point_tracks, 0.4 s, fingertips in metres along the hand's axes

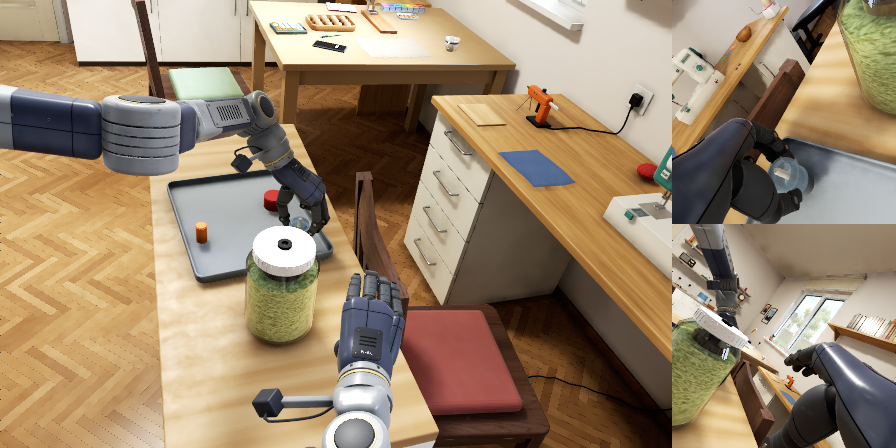R 25 135 740, 0 9 100, 16 -98 9, 96, tips 15 -12 123, 21 106 124, 4 106 125, -13 107 122, -28 104 102. L -71 7 1038, -12 78 62, -95 -27 16, 28, tips 15 -24 124, 24 -67 125, 6 -67 125, -10 -40 63, -21 -39 58. Base. Camera 1581, 12 -78 -62
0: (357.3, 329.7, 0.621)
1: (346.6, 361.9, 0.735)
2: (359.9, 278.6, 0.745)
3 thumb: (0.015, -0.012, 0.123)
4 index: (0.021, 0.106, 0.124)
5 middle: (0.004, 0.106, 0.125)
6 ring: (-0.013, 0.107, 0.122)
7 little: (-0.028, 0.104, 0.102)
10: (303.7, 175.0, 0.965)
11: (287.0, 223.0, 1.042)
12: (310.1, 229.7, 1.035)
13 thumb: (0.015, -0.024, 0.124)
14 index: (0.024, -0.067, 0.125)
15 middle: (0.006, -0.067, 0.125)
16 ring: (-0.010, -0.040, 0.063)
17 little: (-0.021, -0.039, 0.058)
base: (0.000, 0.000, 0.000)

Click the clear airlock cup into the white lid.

10: (305.2, 159.4, 0.943)
11: (291.6, 210.5, 1.020)
12: (308.0, 215.2, 1.014)
13 thumb: (0.016, -0.045, 0.119)
14 index: (0.022, -0.055, 0.122)
15 middle: (0.006, -0.056, 0.121)
16 ring: (-0.010, -0.040, 0.059)
17 little: (-0.021, -0.040, 0.054)
